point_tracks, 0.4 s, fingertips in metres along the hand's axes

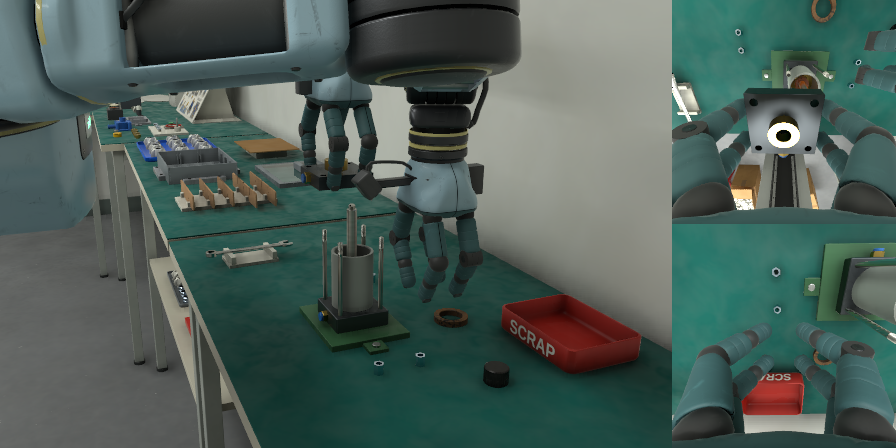R 104 60 706, 0 96 29, -36 -27 89, 21, tips 19 -19 131, 19 19 131, -19 19 131, -19 -18 131. L 0 -65 786, -1 96 29, 36 28 -89, 62, tips 18 39 131, 19 -39 131, -19 -39 131, -19 39 131. Base. Camera 359, -1 -96 -29
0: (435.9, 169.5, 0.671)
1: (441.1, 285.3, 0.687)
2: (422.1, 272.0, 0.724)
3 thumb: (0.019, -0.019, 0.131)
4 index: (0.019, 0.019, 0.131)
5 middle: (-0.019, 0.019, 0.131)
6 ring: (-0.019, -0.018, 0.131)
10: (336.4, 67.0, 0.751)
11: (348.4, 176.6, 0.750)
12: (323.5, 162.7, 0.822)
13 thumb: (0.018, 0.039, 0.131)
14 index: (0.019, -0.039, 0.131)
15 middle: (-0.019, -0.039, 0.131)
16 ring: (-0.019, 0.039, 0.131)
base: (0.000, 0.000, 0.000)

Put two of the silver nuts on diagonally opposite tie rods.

0: (441.2, 217.5, 0.675)
1: (446.9, 331.3, 0.692)
2: (427.5, 315.6, 0.729)
3 thumb: (0.019, -0.019, 0.132)
5 middle: (-0.019, 0.019, 0.132)
6 ring: (-0.019, -0.019, 0.132)
10: (353.8, 78.1, 0.728)
11: (364.4, 189.6, 0.733)
12: (342.1, 177.3, 0.792)
13 thumb: (0.018, 0.021, 0.129)
14 index: (0.020, -0.008, 0.124)
15 middle: (-0.018, -0.010, 0.125)
16 ring: (-0.018, 0.009, 0.124)
